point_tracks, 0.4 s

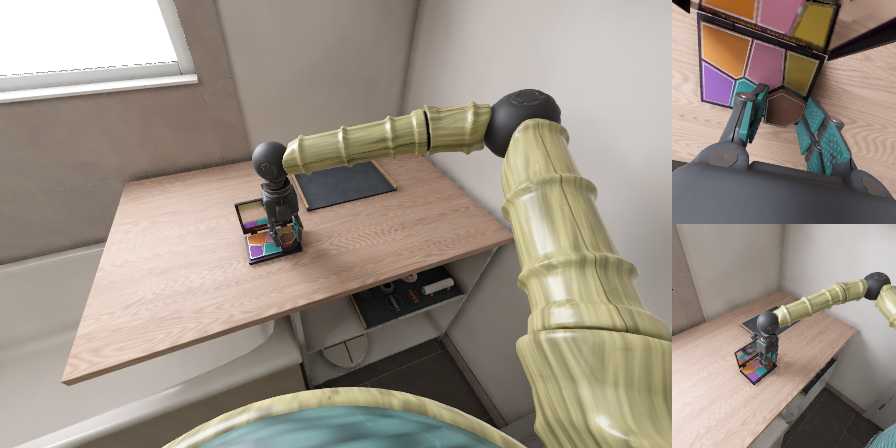R -138 28 763, 1 72 69, 94 -24 24, 49. Camera 601, 0 -72 -69
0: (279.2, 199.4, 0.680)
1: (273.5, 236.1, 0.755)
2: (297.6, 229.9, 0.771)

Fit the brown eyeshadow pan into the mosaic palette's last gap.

0: (279.1, 200.6, 0.682)
1: (275.1, 236.6, 0.758)
2: (295.7, 231.3, 0.772)
